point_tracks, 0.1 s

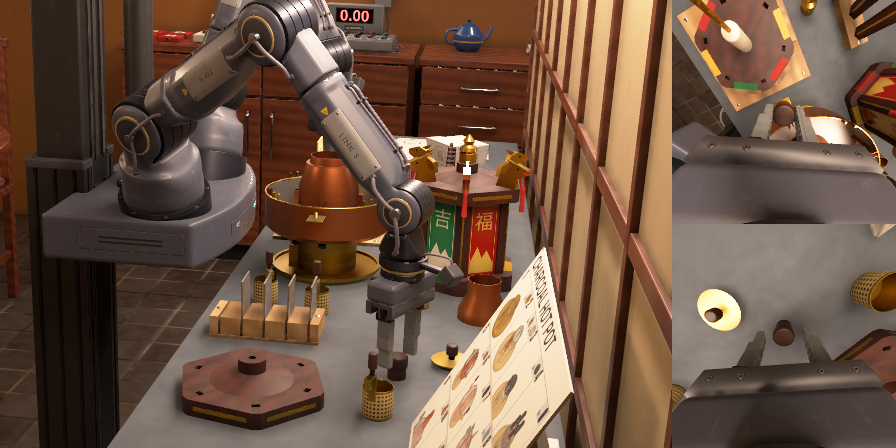R 91 189 1529, -3 96 29, -61 21 -76, 54. L 9 -119 2092, 9 90 43, 79 20 -58, 30. Base. Camera 651, 4 -96 -28
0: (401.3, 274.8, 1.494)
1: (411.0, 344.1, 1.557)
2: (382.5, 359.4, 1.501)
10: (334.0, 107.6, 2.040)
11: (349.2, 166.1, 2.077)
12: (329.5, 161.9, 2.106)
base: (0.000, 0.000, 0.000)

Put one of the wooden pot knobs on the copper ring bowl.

0: (400.8, 281.9, 1.498)
1: (410.7, 350.9, 1.560)
2: (382.2, 366.3, 1.504)
10: (334.1, 107.9, 2.041)
11: (348.2, 166.1, 2.079)
12: (330.9, 162.4, 2.105)
